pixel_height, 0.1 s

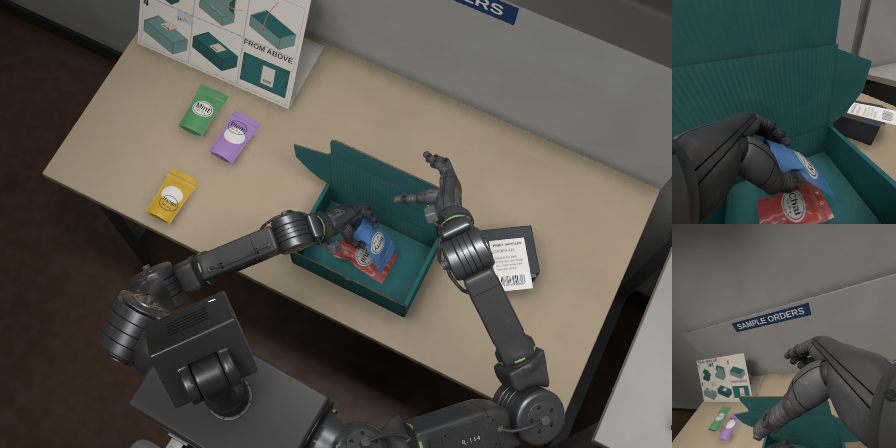R 99 1451 609, -72 51 47, 57 4 82, 81, tips 13 -10 103, 18 89 104, 3 90 105, -11 90 102, -24 88 86. L 19 1776 619, 53 82 -22, -45 6 -89, 38, tips 13 -14 105, 20 -64 105, 5 -66 105, -8 -34 55, -18 -33 50. Base. Camera 1927, -2 94 34, 100 3 0

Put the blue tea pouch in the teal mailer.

R413177476 L368236136500500500499t500499500i500499500m500500500r500500500l500500500 B500500500
